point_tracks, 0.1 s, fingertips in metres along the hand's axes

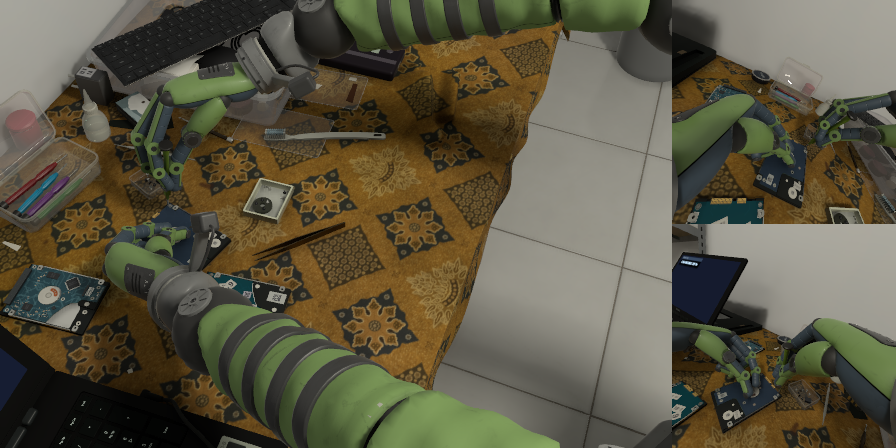R -190 -53 885, -37 84 39, -91 -23 -35, 0, tips 14 38 146, 22 47 143, 5 53 144. L -191 12 882, 9 -28 96, 100 4 -8, 0, tips 15 -32 146, 21 -51 144, 1 -33 81. Camera 1453, 0 -63 -78
0: (203.8, 83.9, 0.838)
1: (181.3, 179.8, 0.888)
2: (164.6, 175.5, 0.881)
3 thumb: (0.014, 0.038, 0.146)
4 index: (0.022, 0.047, 0.143)
5 middle: (0.005, 0.053, 0.144)
10: (136.5, 268.0, 0.767)
11: (180.0, 234.0, 0.881)
12: (163.2, 233.3, 0.883)
13 thumb: (0.015, -0.032, 0.146)
14 index: (0.021, -0.051, 0.144)
15 middle: (0.001, -0.033, 0.081)

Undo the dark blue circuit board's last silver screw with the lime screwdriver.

0: (204.0, 78.8, 0.831)
1: (181.5, 175.8, 0.882)
2: (164.5, 171.4, 0.875)
3 thumb: (0.016, 0.056, 0.143)
4 index: (0.021, 0.042, 0.141)
5 middle: (0.005, 0.038, 0.136)
10: (137.2, 269.4, 0.770)
11: (180.4, 235.6, 0.884)
12: (163.7, 234.9, 0.885)
13 thumb: (0.011, -0.030, 0.145)
14 index: (0.020, -0.050, 0.144)
15 middle: (0.000, -0.034, 0.081)
